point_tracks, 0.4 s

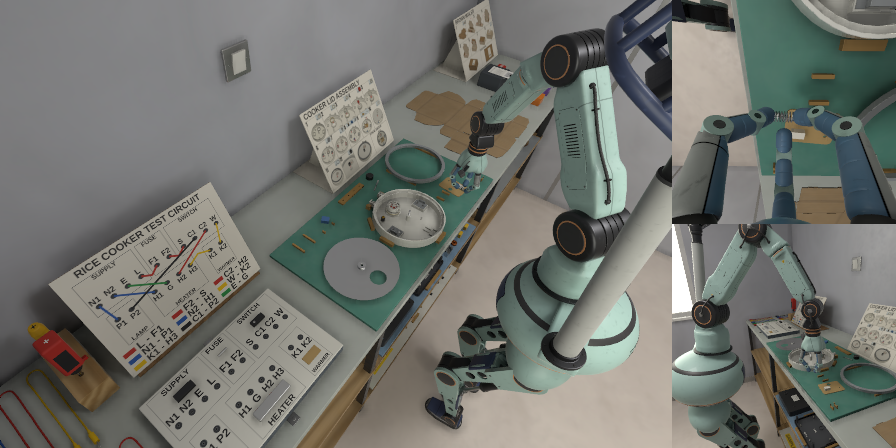R 439 -130 1331, -3 67 74, -38 -70 61, 19, tips 0 -19 146, 16 11 146, -12 7 144. Base. Camera 967, 4 -67 -74
0: (472.9, 157.4, 1.241)
1: (465.9, 188.7, 1.319)
2: (459.3, 181.5, 1.342)
3: (0.000, -0.019, 0.146)
4: (0.016, 0.011, 0.146)
5: (-0.012, 0.007, 0.144)
base: (0.000, 0.000, 0.000)

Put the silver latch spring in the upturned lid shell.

0: (454.2, 174.4, 1.182)
1: (446.7, 204.8, 1.263)
2: (442.6, 200.0, 1.278)
3: (0.000, -0.015, 0.144)
4: (0.012, 0.005, 0.143)
